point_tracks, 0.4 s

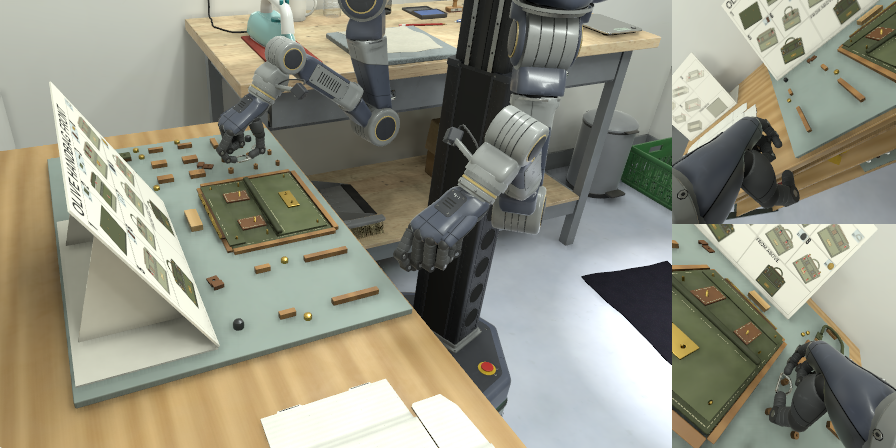R -198 -133 1279, -5 84 54, -82 27 -51, 17, tips 17 24 107, 18 67 108, 7 45 63, -10 42 57, -22 41 51. L 141 67 935, -4 84 55, 88 -23 42, 23, tips 17 -21 106, 17 -73 108, 6 -44 74, -10 -40 66, -21 -39 60. Base. Camera 640, 4 -84 -55
0: (239.3, 106.6, 1.215)
1: (248.7, 158.3, 1.289)
2: (233.2, 162.1, 1.270)
3: (0.017, 0.024, 0.107)
4: (0.018, 0.067, 0.108)
5: (0.007, 0.045, 0.063)
6: (-0.010, 0.042, 0.057)
7: (-0.022, 0.041, 0.051)
10: (436.8, 199.8, 0.870)
11: (437.7, 262.9, 0.944)
12: (415.3, 270.2, 0.926)
13: (0.017, -0.021, 0.106)
14: (0.017, -0.073, 0.108)
15: (0.006, -0.044, 0.074)
16: (-0.010, -0.040, 0.066)
17: (-0.021, -0.039, 0.060)
base: (0.000, 0.000, 0.000)

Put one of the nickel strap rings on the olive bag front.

0: (242.3, 126.8, 1.133)
1: (247.4, 180.8, 1.206)
2: (241.9, 185.4, 1.190)
3: (0.017, 0.030, 0.105)
4: (0.019, 0.057, 0.104)
6: (-0.011, 0.043, 0.056)
7: (-0.021, 0.041, 0.051)
10: (436.7, 199.9, 0.870)
11: (437.7, 263.0, 0.944)
12: (415.3, 270.3, 0.926)
